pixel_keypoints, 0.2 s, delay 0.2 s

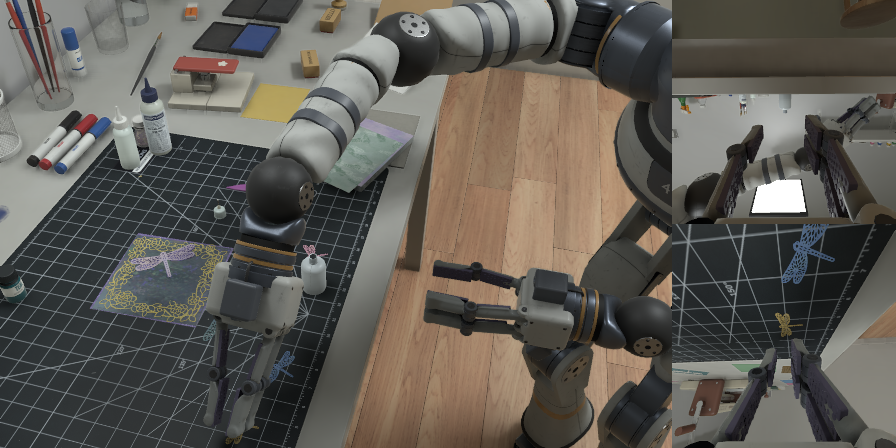R -109 191 689, -22 97 -1, 94 21 -26, 18. L 130 79 817, -97 -17 19, -25 65 -72, 52. Camera 648, 0 -74 -67

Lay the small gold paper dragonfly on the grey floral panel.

R420609502378772502411788502 L707624500
